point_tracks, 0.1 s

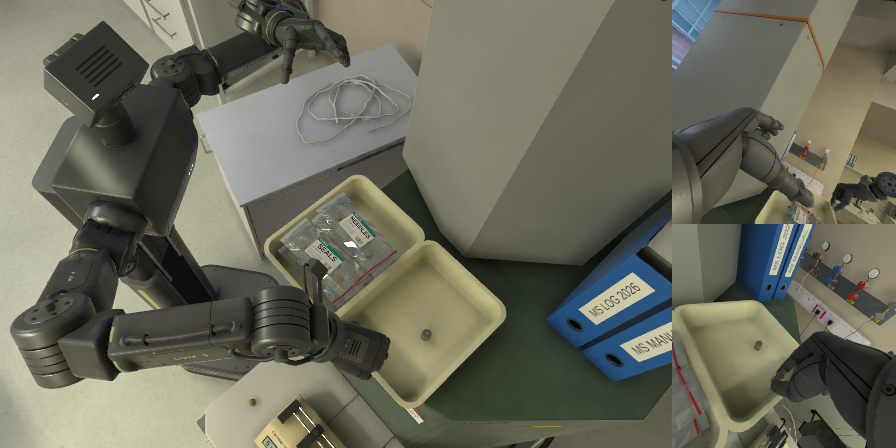R 47 173 718, 9 22 97, 93 33 -16, 1, tips 12 29 104, 13 47 105, 6 37 55, -9 35 49, -18 34 44. L -39 -252 774, 13 92 -37, -90 27 35, 81, tips 13 10 103, 18 -89 104, 3 -89 105, -11 -90 102, -24 -88 86. Camera 2224, 0 -46 -89
0: (363.6, 341.2, 0.601)
1: (360.1, 337.0, 0.720)
2: (373.2, 342.2, 0.716)
3: (0.012, 0.029, 0.104)
4: (0.013, 0.047, 0.105)
5: (0.006, 0.037, 0.055)
6: (-0.009, 0.035, 0.049)
7: (-0.018, 0.034, 0.044)
10: (302.6, 8.8, 0.818)
11: (283.7, 77.4, 0.791)
12: (339.1, 53.3, 0.756)
13: (0.013, 0.010, 0.103)
14: (0.018, -0.089, 0.104)
15: (0.003, -0.089, 0.105)
16: (-0.011, -0.090, 0.102)
17: (-0.024, -0.088, 0.086)

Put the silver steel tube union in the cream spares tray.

0: (385.1, 323.2, 0.653)
1: (376.2, 328.8, 0.769)
2: (388.3, 333.1, 0.766)
3: (0.013, 0.036, 0.102)
4: (0.014, 0.041, 0.103)
7: (-0.017, 0.034, 0.044)
10: (302.4, 8.4, 0.818)
11: (283.4, 76.9, 0.791)
12: (338.7, 52.8, 0.756)
